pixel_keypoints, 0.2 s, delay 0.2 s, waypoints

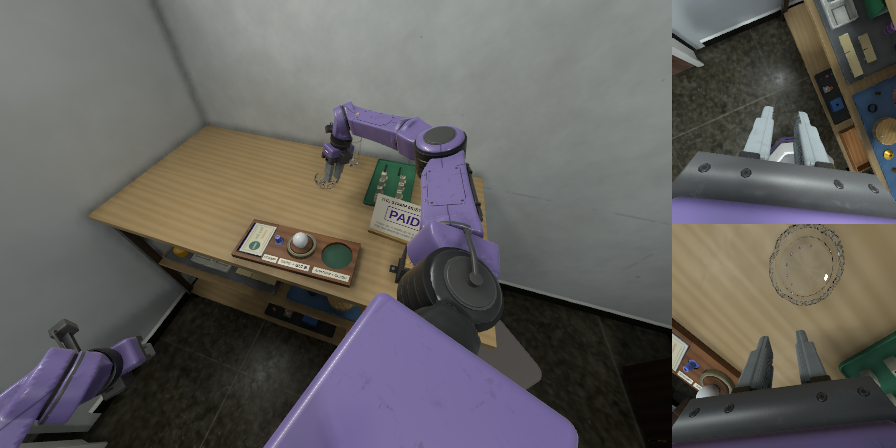R -12 -170 855, -20 67 71, 79 -32 52, 31. L -411 276 500, -25 33 91, 79 -47 39, 28. Base. Head -51 50. Camera 653, 0 -64 -77

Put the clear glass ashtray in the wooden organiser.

R512380537495411564508413549 L266716500315685500290708500 B500500500
